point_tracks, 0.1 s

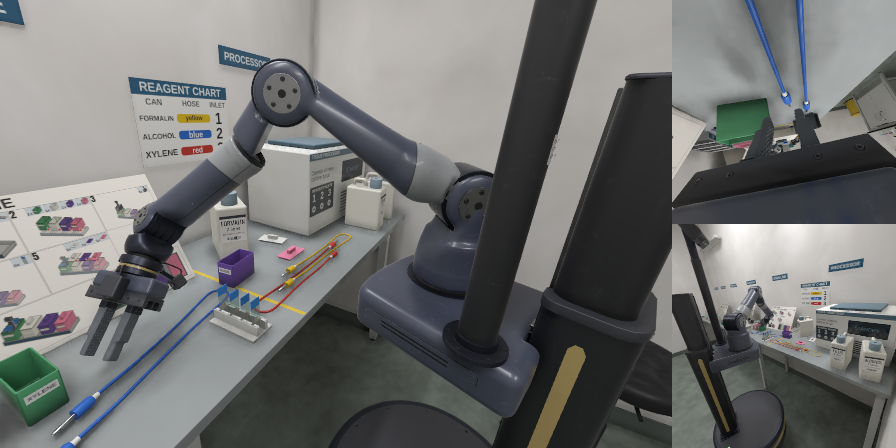R -375 201 482, -19 90 -40, 98 13 -18, 32. Base. Camera 447, 5 -93 -35
0: (134.6, 276.3, 0.530)
1: (87.1, 345.7, 0.487)
2: (114.5, 352.3, 0.477)
base: (0.000, 0.000, 0.000)

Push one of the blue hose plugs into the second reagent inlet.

0: (134.0, 280.9, 0.526)
1: (88.1, 351.7, 0.483)
2: (111.5, 357.4, 0.475)
